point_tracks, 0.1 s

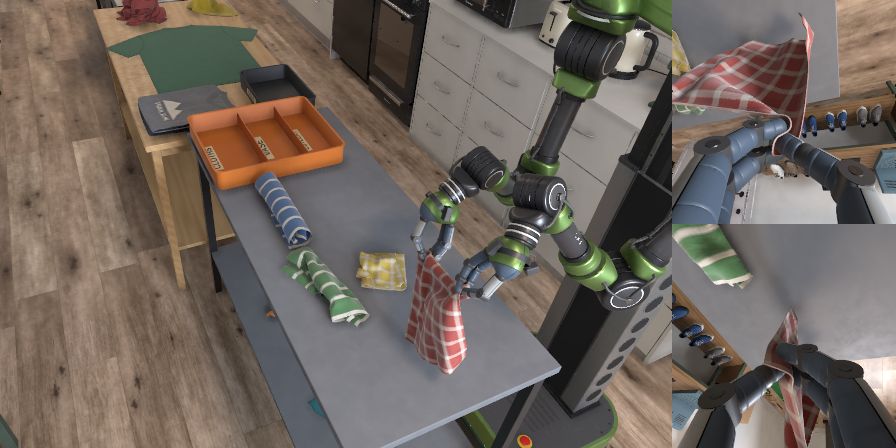R 207 73 1253, -23 93 29, 95 15 27, 0, tips 0 -3 145, 12 2 146, -12 4 147. L 254 133 1078, -58 64 51, 4 64 -76, 0, tips 0 1 140, 12 -6 145, -12 -4 144. Base. Camera 1083, 5 -75 -65
0: (439.9, 205.9, 1.218)
1: (421.2, 254.3, 1.250)
2: (429.1, 255.4, 1.255)
3: (0.000, -0.003, 0.145)
4: (0.012, 0.002, 0.146)
5: (-0.012, 0.004, 0.147)
10: (508.4, 253.0, 1.017)
11: (464.7, 293.9, 1.070)
12: (462.5, 286.4, 1.085)
13: (0.000, 0.001, 0.140)
14: (0.012, -0.006, 0.145)
15: (-0.012, -0.004, 0.144)
base: (0.000, 0.000, 0.000)

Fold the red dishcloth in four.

0: (435.9, 198.2, 1.195)
1: (417.3, 246.9, 1.234)
2: (425.3, 247.6, 1.240)
3: (0.000, 0.026, 0.125)
4: (0.012, -0.022, 0.132)
5: (-0.012, -0.022, 0.132)
10: (511.1, 256.7, 1.011)
11: (466.7, 296.6, 1.067)
12: (463.8, 288.6, 1.081)
13: (0.000, -0.017, 0.129)
14: (0.012, 0.013, 0.134)
15: (-0.012, 0.012, 0.135)
